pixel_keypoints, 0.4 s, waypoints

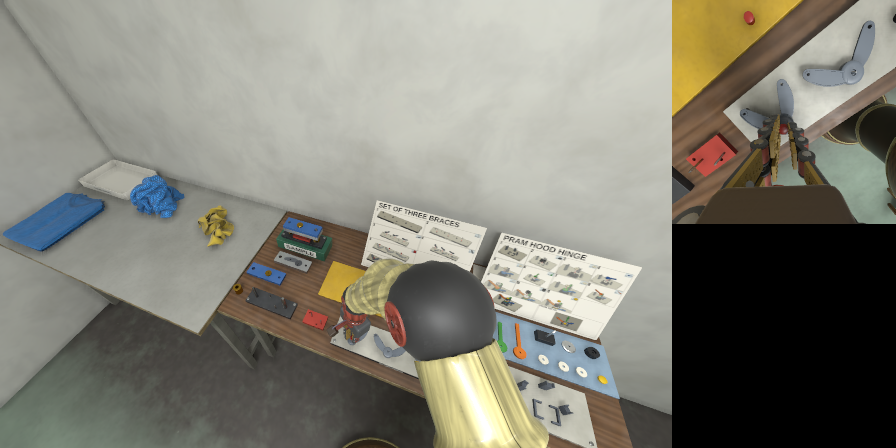R 57 386 886, 0 68 74, 57 61 -56, 11. Base. Camera 975, 0 -68 -73

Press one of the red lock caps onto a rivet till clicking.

R517647508514663504517670511 B500500500
